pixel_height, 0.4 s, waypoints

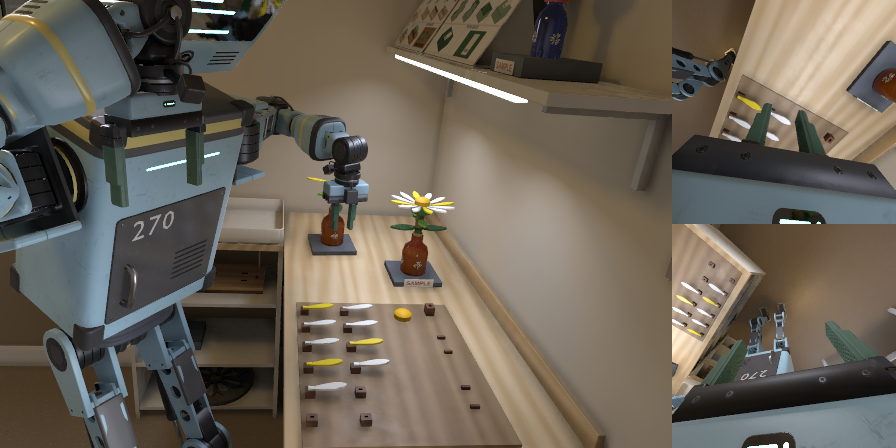R -211 213 640, 0 100 0, -52 0 -85, 110. L 55 511 1303, -1 100 1, 93 1 38, 34. Base. Camera 733, 3 36 93, 100 -7 0

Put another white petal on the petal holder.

R159184520 L345252191499557500500
